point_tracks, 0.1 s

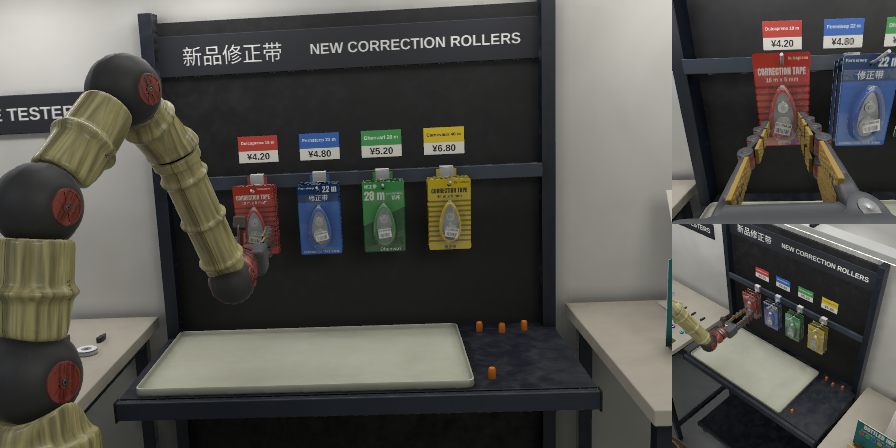R -175 33 1665, 5 -26 96, 100 -6 -6, 45. Base. Camera 566, -5 -98 -18
0: (245.0, 254.7, 1.549)
1: (239.0, 239.0, 1.667)
2: (268.7, 237.3, 1.663)
base: (0.000, 0.000, 0.000)

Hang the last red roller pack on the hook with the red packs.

0: (245.1, 254.4, 1.550)
1: (239.4, 238.9, 1.668)
2: (268.5, 237.3, 1.664)
